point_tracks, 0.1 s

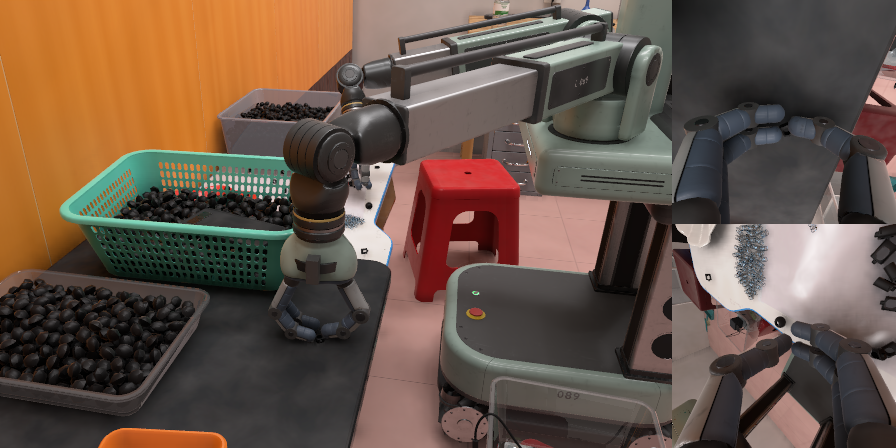R 64 -96 1304, 13 97 -21, -16 23 96, 0, tips 0 -1 141, 12 15 146, -12 15 146. L -22 142 736, -2 90 43, 99 8 -13, 4, tips 0 12 129, 12 -8 130, -12 -9 130. Camera 540, 0 -90 -44
0: (356.3, 129.5, 1.329)
1: (364.5, 178.4, 1.294)
2: (362.6, 181.1, 1.313)
3: (0.000, -0.001, 0.141)
4: (0.012, 0.015, 0.146)
5: (-0.012, 0.015, 0.146)
10: (317.8, 251.6, 0.684)
11: (326.6, 336.5, 0.734)
12: (308.0, 334.4, 0.738)
13: (0.000, 0.012, 0.129)
14: (0.012, -0.008, 0.130)
15: (-0.012, -0.009, 0.130)

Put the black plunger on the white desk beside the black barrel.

3: (0.000, 0.000, 0.141)
10: (317.6, 244.8, 0.680)
11: (326.2, 330.5, 0.731)
12: (308.1, 328.6, 0.734)
